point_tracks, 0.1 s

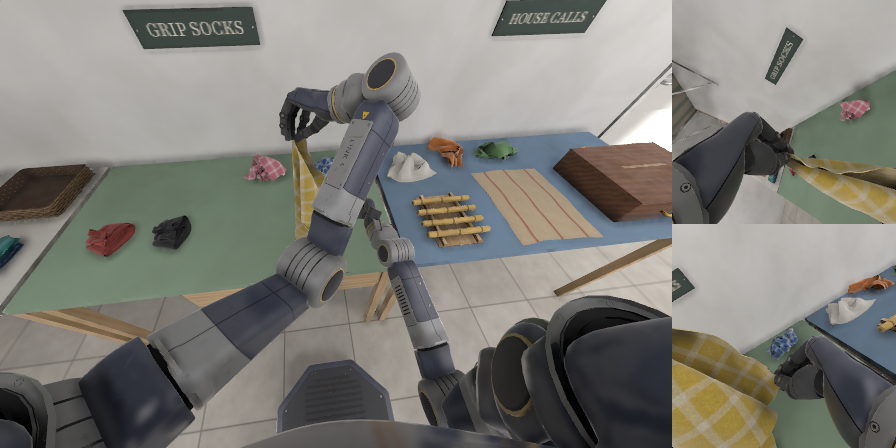R 28 -52 707, -79 -12 60, 48 -74 48, 0, tips 18 46 123, 22 54 127, 6 40 122, -12 47 121, -28 49 110. L -82 -194 494, -53 47 71, 54 83 -14, 0, tips 12 -46 123, 21 -50 125, 4 -52 126, -13 -47 122, -28 -49 109. Base. Camera 1493, 0 -61 -79
0: (378.3, 210.1, 0.635)
1: (342.5, 208.9, 0.702)
2: (345.4, 204.5, 0.712)
3: (0.018, 0.046, 0.123)
4: (0.022, 0.054, 0.127)
5: (0.006, 0.040, 0.122)
6: (-0.012, 0.047, 0.121)
7: (-0.028, 0.049, 0.110)
10: (325.1, 86.2, 0.409)
11: (300.2, 138.5, 0.493)
12: (295.4, 131.5, 0.495)
13: (0.012, -0.046, 0.123)
14: (0.021, -0.050, 0.125)
15: (0.004, -0.052, 0.126)
16: (-0.013, -0.047, 0.122)
17: (-0.028, -0.049, 0.109)
base: (0.000, 0.000, 0.000)

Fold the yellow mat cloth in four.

0: (382.2, 203.4, 0.618)
1: (345.9, 207.2, 0.690)
2: (348.4, 202.4, 0.699)
3: (0.019, 0.075, 0.107)
4: (0.019, 0.031, 0.117)
5: (0.005, 0.038, 0.121)
10: (312.0, 90.4, 0.403)
11: (292.8, 141.6, 0.495)
12: (288.6, 134.4, 0.498)
13: (0.019, -0.075, 0.108)
14: (0.019, -0.030, 0.116)
15: (0.005, -0.041, 0.121)
